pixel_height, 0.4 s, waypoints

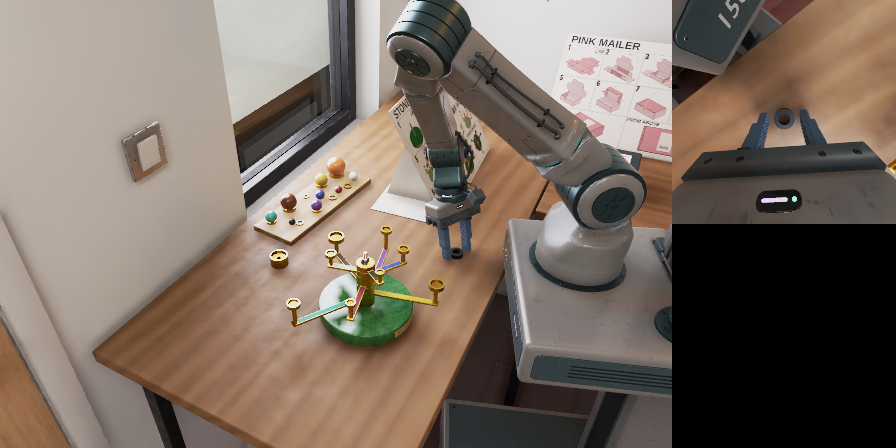R 236 742 934, 14 97 -22, -86 0 -52, 45. Base. Camera 758, -2 58 81, 100 3 0

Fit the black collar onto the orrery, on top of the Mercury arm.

R455248016500500500460 B500500500
